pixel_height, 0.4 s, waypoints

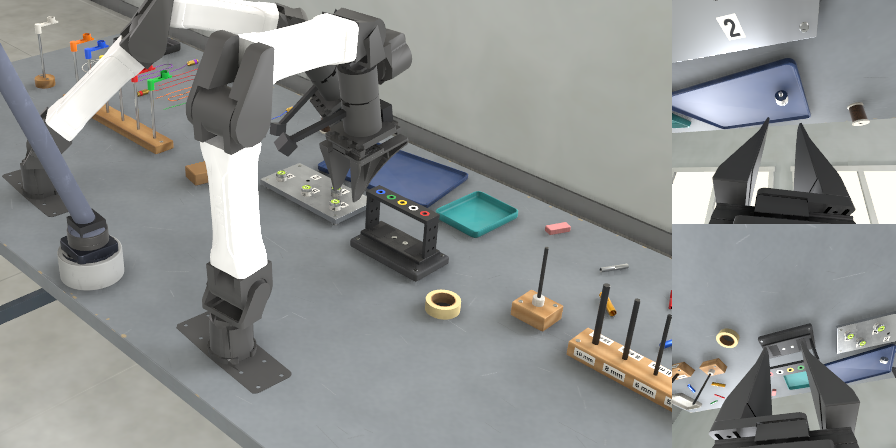R 35 724 1329, 12 99 11, -64 0 77, 42. L 27 814 1715, 47 82 33, -42 -12 90, 37. Camera 885, 1 51 86, 100 -3 0

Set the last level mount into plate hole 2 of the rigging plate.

R345188161500500500500 L345138052490471487499
